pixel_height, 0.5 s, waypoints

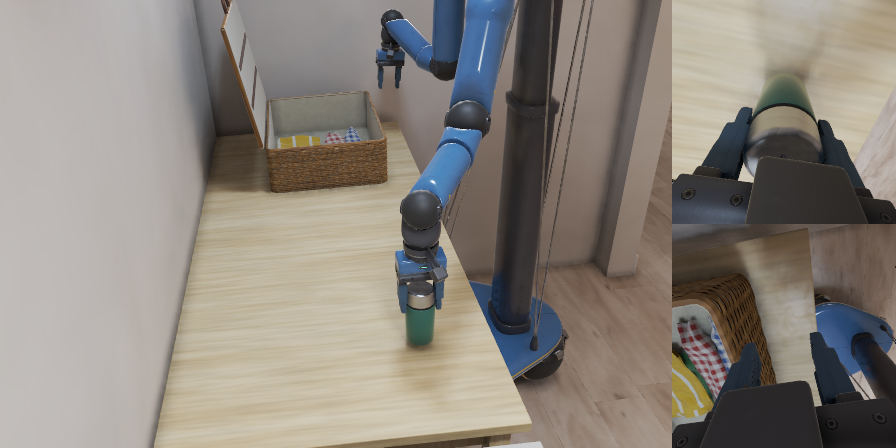R 145 740 2176, -7 100 -1, 99 7 10, 51. L 126 817 1020, 0 100 0, 100 0 9, 61. Base. Camera 926, -3 52 86, 100 6 0

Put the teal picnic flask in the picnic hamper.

R388083185500500500500 L398268163500500500490 B500500500
